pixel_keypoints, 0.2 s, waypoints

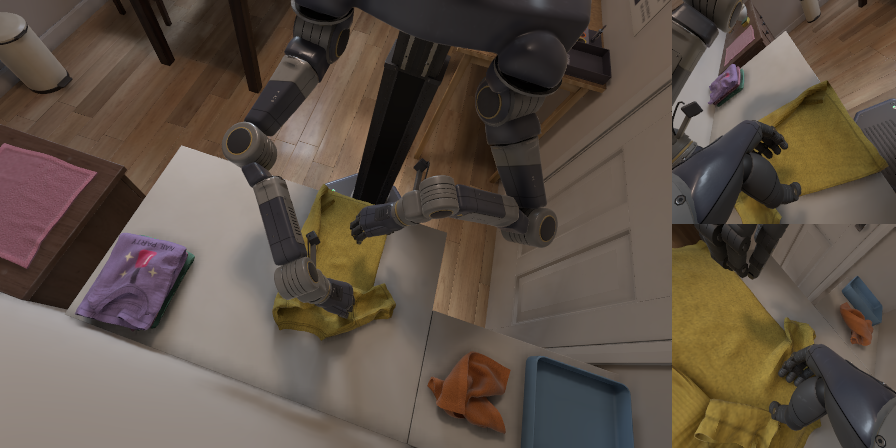R -16 188 799, -26 38 89, 96 17 21, 37, tips 15 21 124, 21 73 125, 4 73 125, -12 73 122, -27 75 109. L 101 15 796, 7 43 90, 99 9 -12, 52, tips 15 -14 124, 21 -81 125, 4 -81 126, -13 -81 122, -27 -83 109. Base. Camera 1615, 7 -41 -91

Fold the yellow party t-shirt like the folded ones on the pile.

R509594499487607503511611499t500499500i500500500m500500500r500500500l500500500 L557496483564526489538524483t500500500i500501500m500501500r500500500l500500500 B500500500
